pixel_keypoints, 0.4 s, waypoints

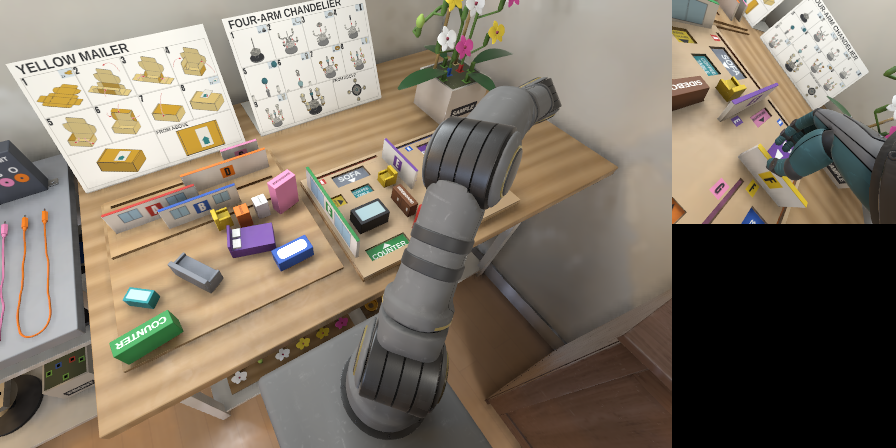R 273 -166 758, 1 58 82, -59 -65 47, 20, tips 12 23 104, 18 56 105, 3 56 105. Base. Camera 613, 0 -60 -80

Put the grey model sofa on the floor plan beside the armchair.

R569356434574430442545415442t500486500i500514500m500514500
